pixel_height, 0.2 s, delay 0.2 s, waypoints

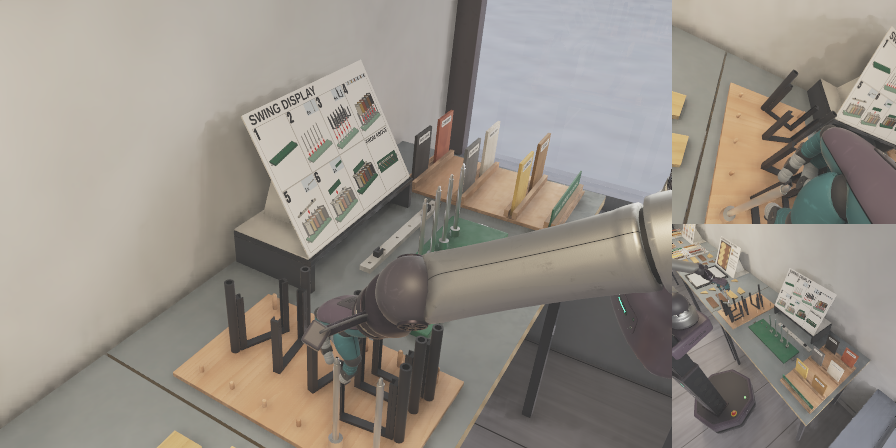R 9 608 613, -2 100 4, -52 -4 85, 13, tips 15 27 124, 15 66 125, 6 44 75, -10 41 66, -22 39 59. Base. Camera 773, 1 53 85, 100 -1 0

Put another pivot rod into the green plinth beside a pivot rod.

R336365164500500500498t500502500i500498500m500500500r500500500l500500499 B500500500
